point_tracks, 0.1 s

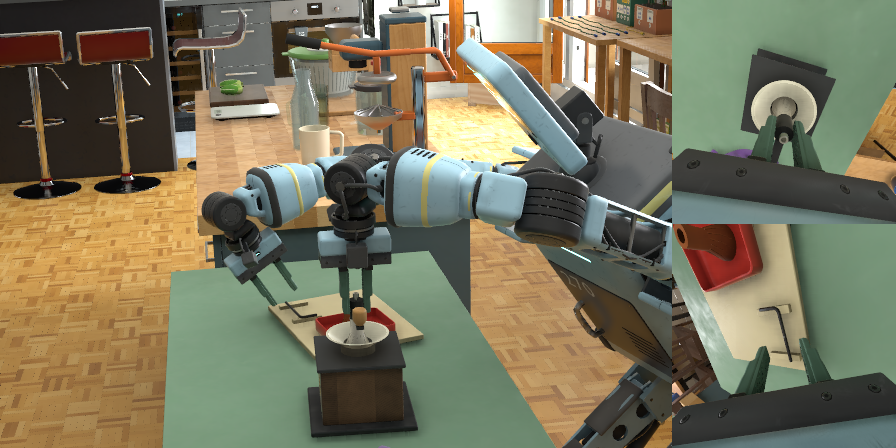R -108 134 2213, 50 76 42, -79 60 -14, 40. L 33 129 1795, 4 95 30, 99 -6 8, 22. Base. Camera 1626, -4 -95 -30
0: (247.9, 245.3, 2.163)
1: (292.5, 281.6, 2.217)
2: (268.3, 300.1, 2.209)
10: (352.9, 232.5, 1.759)
11: (368.2, 302.7, 1.797)
12: (342.4, 304.6, 1.793)
base: (0.000, 0.000, 0.000)

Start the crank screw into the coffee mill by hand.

0: (247.7, 245.5, 2.163)
1: (292.4, 281.8, 2.217)
2: (268.2, 300.3, 2.208)
10: (352.9, 234.3, 1.759)
11: (361.7, 304.9, 1.796)
12: (349.4, 305.8, 1.794)
